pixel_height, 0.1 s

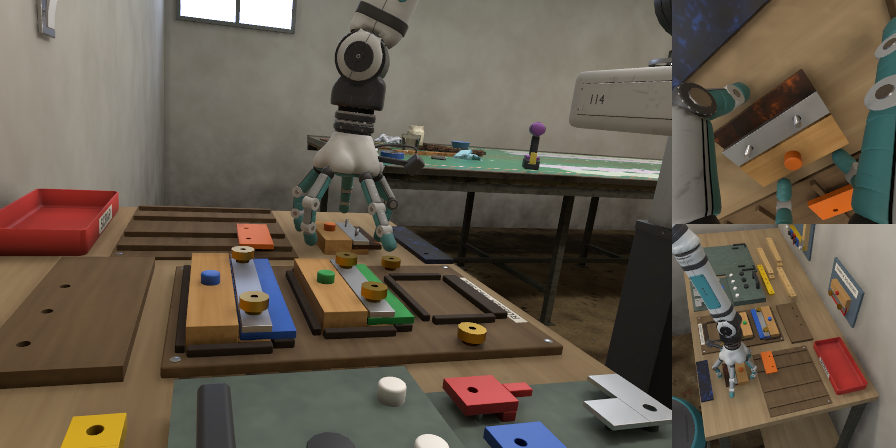R 21 184 735, -5 100 -1, -97 -5 -25, 112, tips 0 -64 147, 113 -37 129, 38 51 147, -37 52 147, -113 -36 129. Base. Camera 195, 2 23 97, 100 -8 0

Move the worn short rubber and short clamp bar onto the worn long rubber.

R340220027500500500501t500500500i500500500m500500500r499500500l500500500 B500500500
